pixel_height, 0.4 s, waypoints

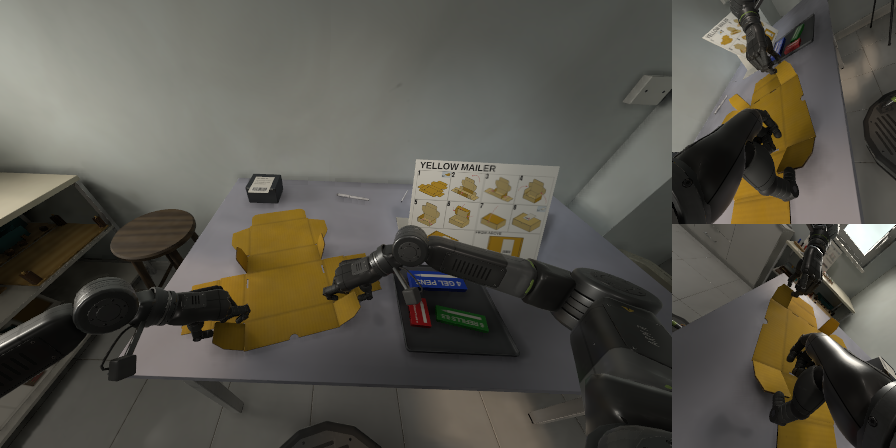R 41 519 292, -10 100 0, -99 -10 -6, 32, tips 15 12 108, 16 76 107, 6 44 74, -10 40 66, -22 39 59. L -229 518 219, 9 99 5, -89 10 -45, 32, tips 15 -13 108, 17 -76 108, 6 -44 74, -10 -40 66, -21 -39 60. Base. Head -15 36. Camera 561, 2 67 74, 100 -3 0

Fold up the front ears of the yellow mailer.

R324301062499503508490t502509498i500496499m500500496r500500497l501500498 L250318063503496494491t501491498i500505499m500500497r500500497l500499498 B500500500
